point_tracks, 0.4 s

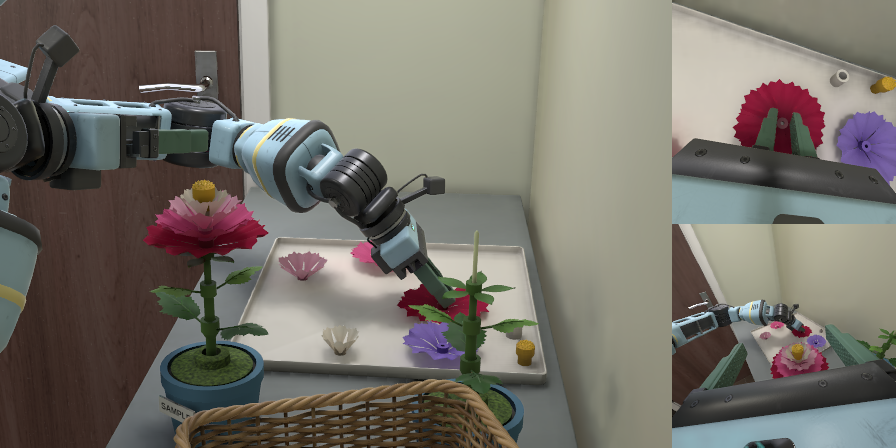R -183 -85 987, 56 -9 83, 83 10 -55, 110. L 153 98 1417, 62 74 26, -3 35 -94, 19. Camera 619, 0 -94 -35
0: (52.8, 138.4, 0.888)
1: (102.4, 133.2, 1.023)
2: (198.9, 140.0, 0.952)
10: (391.9, 229.5, 1.385)
11: (444.2, 298.2, 1.398)
12: (442.3, 286.6, 1.435)

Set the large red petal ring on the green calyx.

0: (52.6, 138.5, 0.888)
1: (102.2, 133.4, 1.023)
2: (198.7, 140.1, 0.952)
10: (391.5, 233.8, 1.388)
11: (443.8, 302.3, 1.401)
12: (441.9, 290.6, 1.438)
